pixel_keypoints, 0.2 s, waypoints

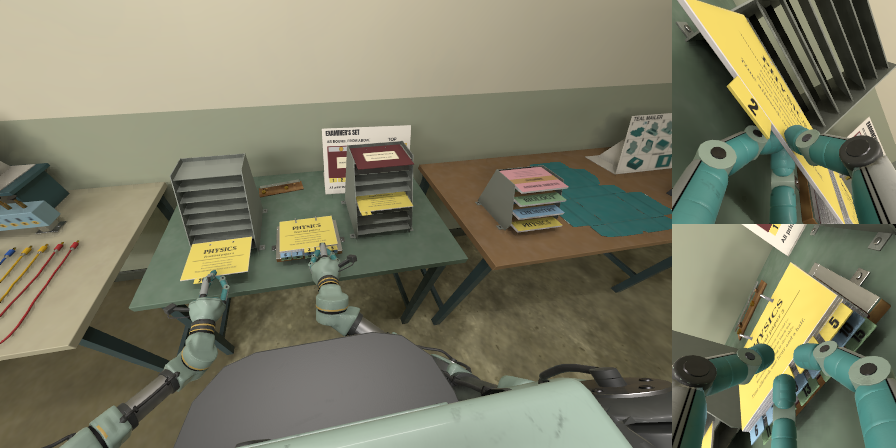R -45 89 754, -15 -49 86, 5 86 51, 18, tips 0 -17 147, 15 8 146, -15 9 147. L -392 168 725, -16 -73 67, 0 -68 -74, 0, tips 0 9 146, 4 -4 146, -5 -4 146. Base. Head -9 47. Camera 719, 0 -68 -73

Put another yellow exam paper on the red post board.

R511557520503517517504527511t500500500i500500500m500500500 L377645450381579432388594479t500470478i466521464m534521465 B500500500
